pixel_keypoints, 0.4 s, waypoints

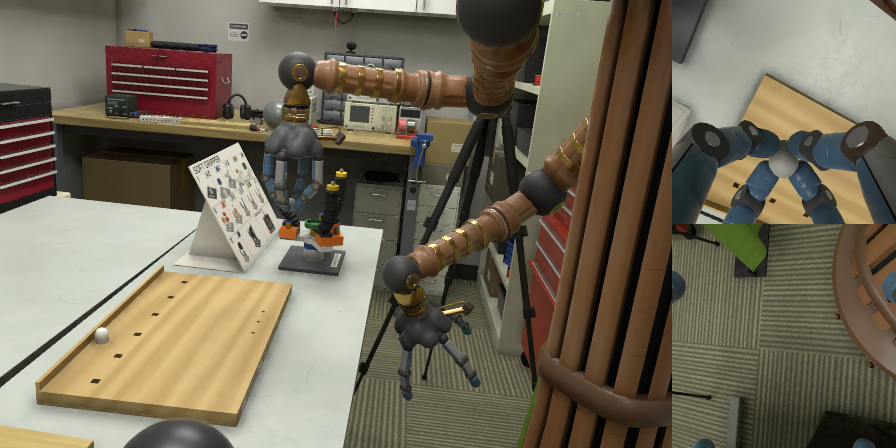R 240 323 1426, 36 76 53, -70 60 -38, 195, tips 0 -110 179, 109 0 179, 0 109 179, -109 0 179. L -101 -48 1343, -7 96 28, 93 16 -32, 17, tips 0 18 178, 19 0 178, 0 -19 178, -18 0 178. Base. Camera 1311, 7 -96 -28

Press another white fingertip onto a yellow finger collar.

R585651500i500500500m500500500r500500500 L488327564490405564480403560t500482489i474500484m500526484r526500484 B500500500
